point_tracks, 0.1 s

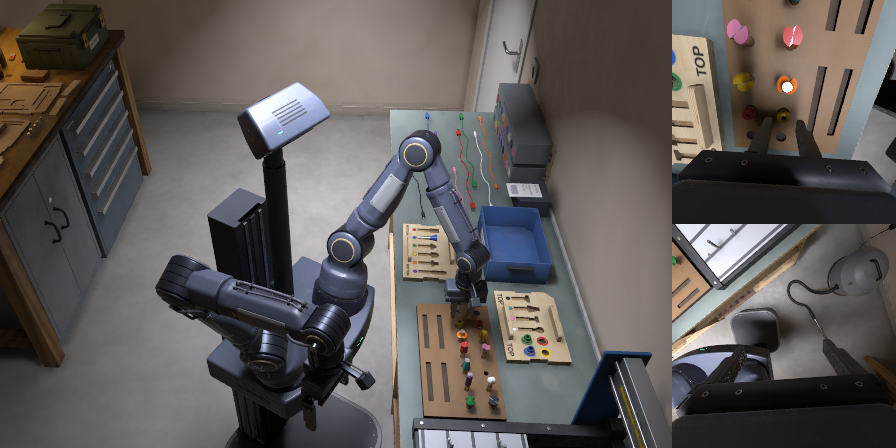R -16 351 1219, 0 75 66, -52 56 -64, 110. L 356 255 1749, 0 75 66, -100 -4 3, 34. Base. Camera 1426, 0 -75 -66
0: (326.1, 363.8, 1.139)
1: (343.6, 376.4, 1.260)
2: (308.7, 425.4, 1.177)
10: (466.1, 283.8, 1.670)
11: (450.5, 312.4, 1.750)
12: (469.4, 313.1, 1.748)
base: (0.000, 0.000, 0.000)

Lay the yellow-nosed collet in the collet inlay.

0: (326.1, 363.8, 1.139)
1: (343.6, 376.4, 1.260)
2: (308.6, 425.4, 1.177)
10: (466.0, 284.7, 1.672)
11: (450.5, 313.2, 1.752)
12: (469.4, 314.0, 1.750)
